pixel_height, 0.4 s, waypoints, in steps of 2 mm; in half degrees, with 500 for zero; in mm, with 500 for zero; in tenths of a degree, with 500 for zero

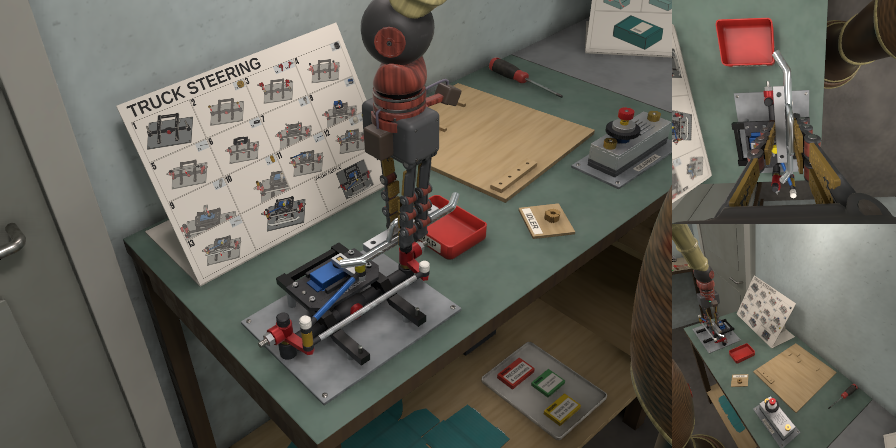R 50 591 763, 1 100 0, 63 0 -78, 25. Base. Camera 1621, -4 61 79, 100 7 0

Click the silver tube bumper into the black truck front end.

R389282501499500500475 B500500500
